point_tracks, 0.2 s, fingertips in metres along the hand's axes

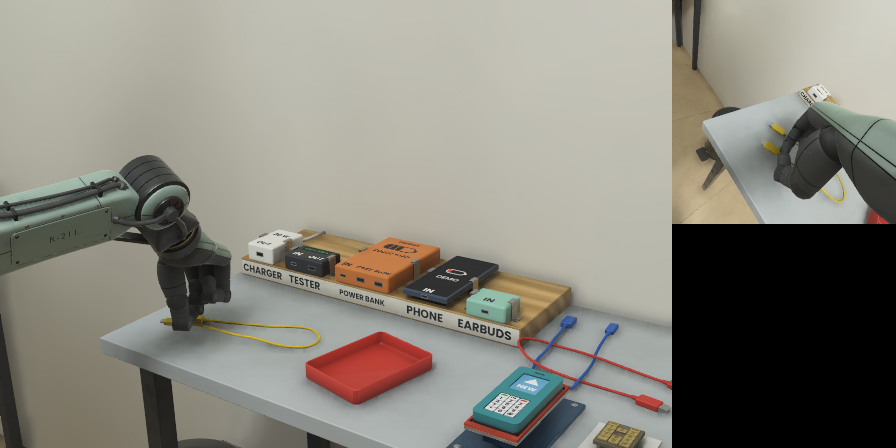R -199 141 1230, 3 95 32, 23 -32 92, 0, tips 23 47 129, 25 62 131, 8 52 79, -14 50 71. Base. Camera 543, -3 -95 -32
0: (184.1, 243.3, 1.191)
1: (188.8, 327.8, 1.220)
2: (194.2, 321.7, 1.239)
3 thumb: (0.023, 0.047, 0.129)
4 index: (0.025, 0.062, 0.131)
5 middle: (0.008, 0.052, 0.079)
6 ring: (-0.014, 0.050, 0.071)
base: (0.000, 0.000, 0.000)

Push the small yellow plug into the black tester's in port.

0: (184.1, 243.3, 1.191)
1: (188.8, 327.8, 1.221)
2: (194.3, 321.7, 1.239)
3 thumb: (0.026, 0.066, 0.118)
4 index: (0.029, 0.044, 0.118)
5 middle: (0.008, 0.053, 0.077)
6 ring: (-0.014, 0.051, 0.068)
